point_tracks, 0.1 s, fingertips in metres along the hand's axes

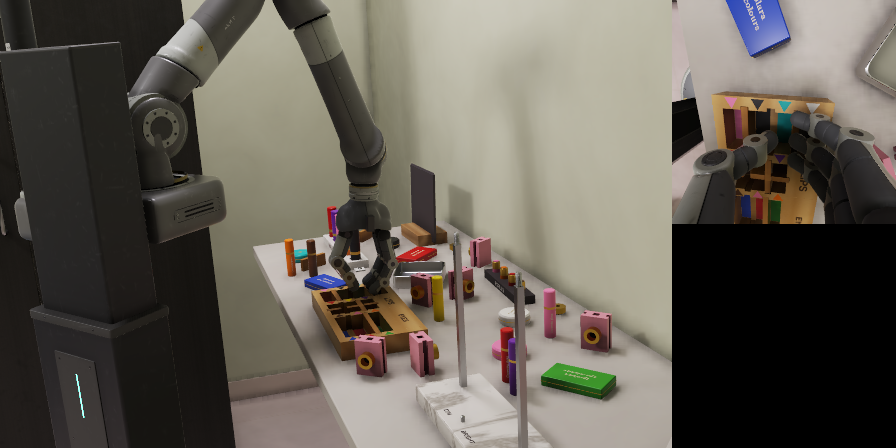R 56 118 1704, 0 97 23, 98 -5 20, 13, tips 0 -20 176, 30 16 178, 0 16 177, -30 16 177. Base. Camera 593, -8 -97 -24
0: (362.3, 223.6, 1.677)
1: (354.0, 280.3, 1.701)
2: (369.5, 279.3, 1.708)
3 thumb: (0.000, -0.020, 0.176)
4 index: (0.030, 0.016, 0.178)
5 middle: (0.000, 0.016, 0.177)
6 ring: (-0.030, 0.016, 0.177)
base: (0.000, 0.000, 0.000)

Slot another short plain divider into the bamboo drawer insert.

0: (361.9, 225.8, 1.678)
1: (352.9, 282.4, 1.702)
2: (369.3, 281.5, 1.709)
4 index: (0.030, 0.018, 0.178)
5 middle: (0.000, 0.018, 0.178)
6 ring: (-0.030, 0.018, 0.178)
